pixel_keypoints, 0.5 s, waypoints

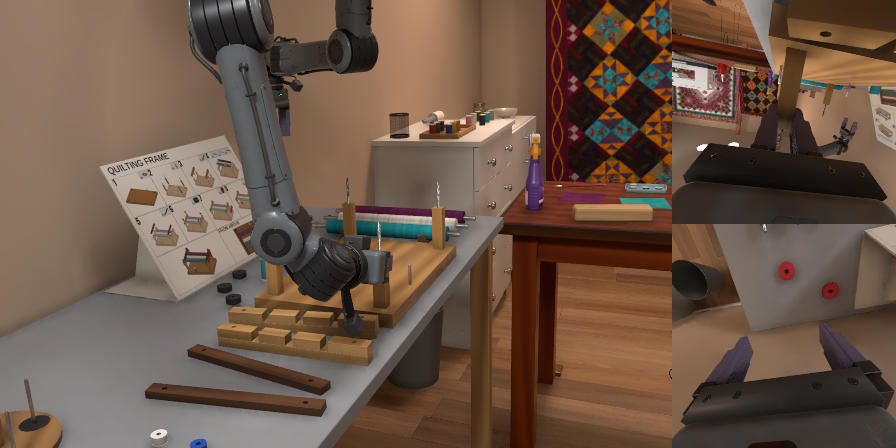R -167 -248 1824, 6 96 26, -42 26 -87, 94. L 71 63 1101, 42 0 91, -91 -7 42, 21. Base. Camera 1262, -6 -96 -26

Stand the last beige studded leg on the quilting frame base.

R436300500 L512565501523556505559561496
